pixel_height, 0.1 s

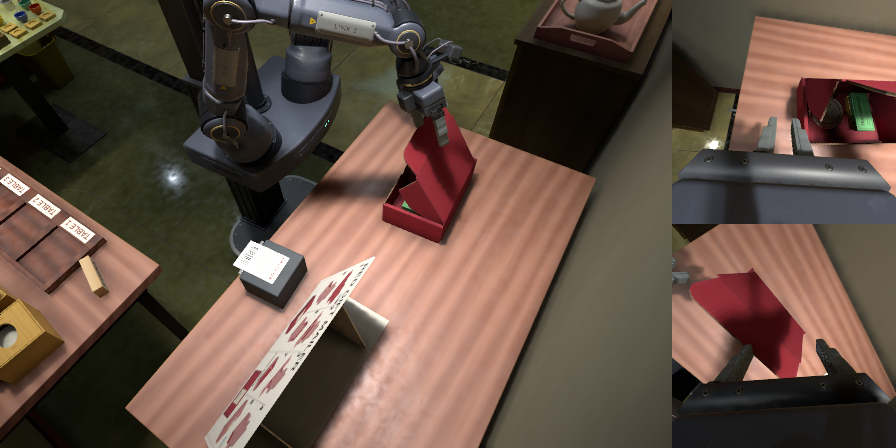R 162 675 693, 29 94 -16, 39 -27 -88, 91. L 228 791 898, 50 79 -36, -55 -3 -83, 20. Base. Camera 955, -6 83 56, 100 7 0

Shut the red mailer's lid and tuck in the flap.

R428130276499501499501 L449105161502510502500
